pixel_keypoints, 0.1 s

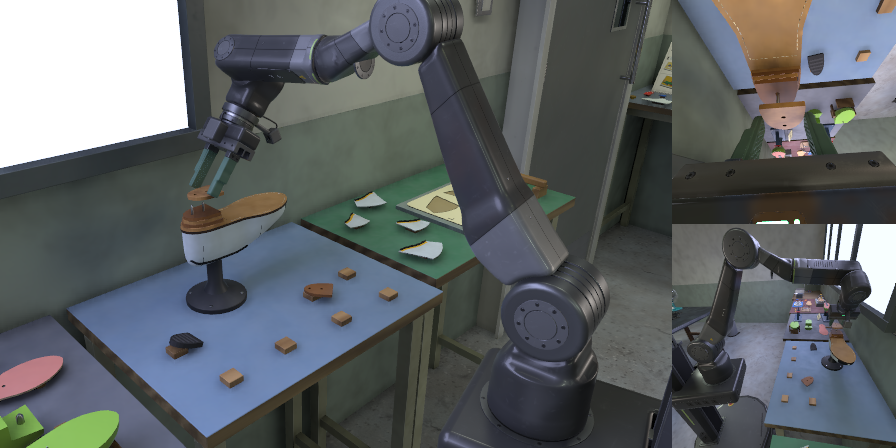R -236 -69 1094, -43 90 -5, 71 30 -63, 46. Base. Camera 647, 2 -91 -42

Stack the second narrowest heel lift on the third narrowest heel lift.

R394354499355436497373448503 B500500500
